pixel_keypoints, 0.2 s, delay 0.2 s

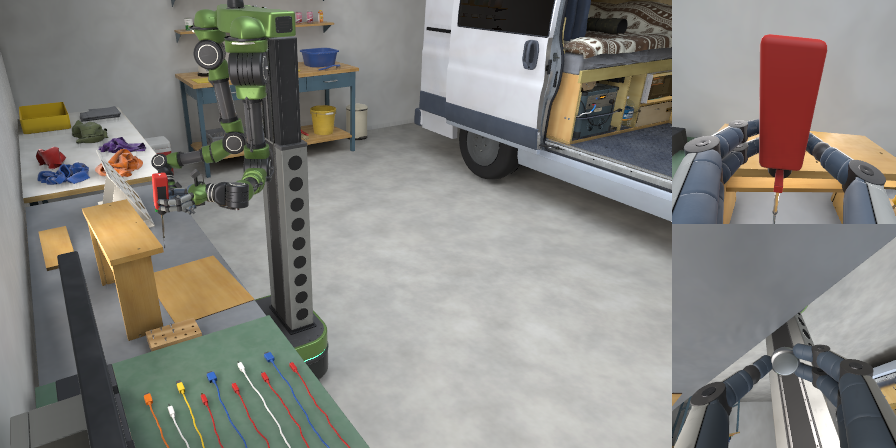R -653 -67 2413, 58 73 37, 15 -54 83, 20, tips 0 -20 145, 12 18 145, -12 17 145. L -546 -72 1687, -89 22 -39, -45 -43 78, 35, tips 0 25 144, 12 -27 146, -12 -27 146. Base. Camera 1045, -1 -90 -43

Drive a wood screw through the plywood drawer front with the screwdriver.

R337446498354479501356474496t500540476i500466481m500466480 L365454498326461494329469501t500460479i500538481m500538481 B501499500
